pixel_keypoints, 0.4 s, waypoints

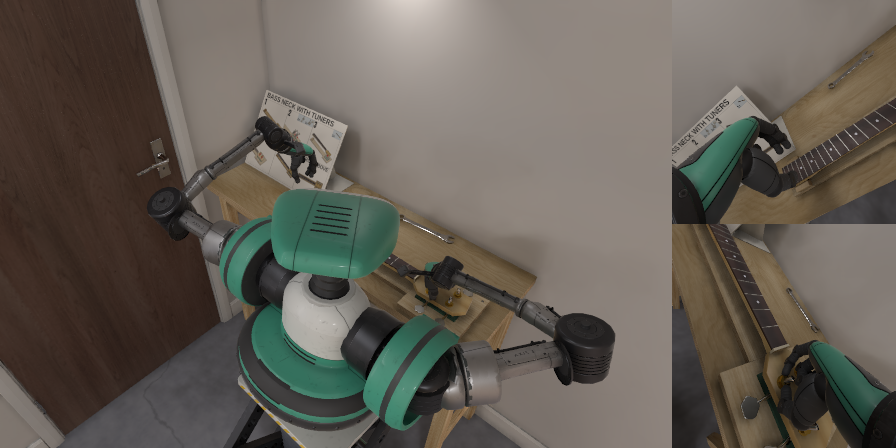R 260 191 1282, 1 75 66, 12 -66 74, 4, tips 12 35 106, 20 63 109, 7 45 63, -10 43 56, -22 42 51. L -99 -148 1410, -1 76 65, -68 47 -56, 33, tips 15 -23 124, 23 -71 125, 6 -71 125, -10 -40 66, -21 -39 60. Base. Camera 1890, 0 -76 -65

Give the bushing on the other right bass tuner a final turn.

R598556501592607498592593503t499496500i498503500m500499500r500500500l501499501 L465376500460433498474421502t500501500i500500499m500500500r500500500l500500500 B500501500
